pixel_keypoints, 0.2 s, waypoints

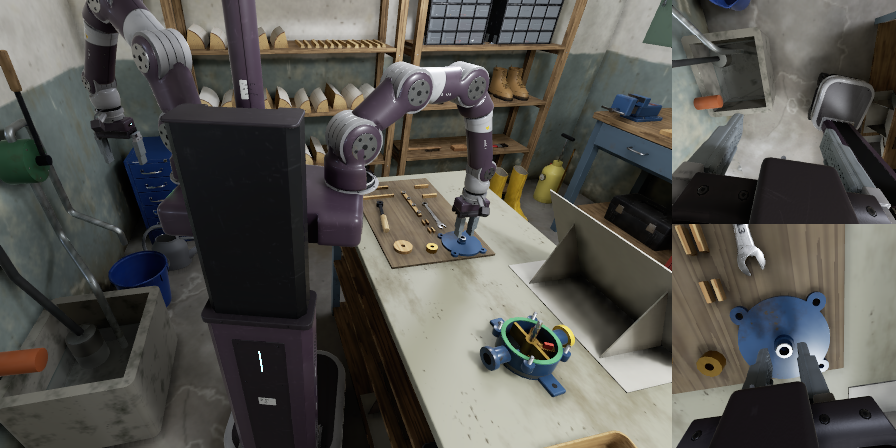R 413 26 1145, -1 83 56, 98 -11 18, 32. L -635 -196 1072, -2 83 56, 100 6 -6, 94. Base. Camera 716, 2 -83 -56

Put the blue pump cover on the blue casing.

R634467506618517506632514506 L277343500 B500500500
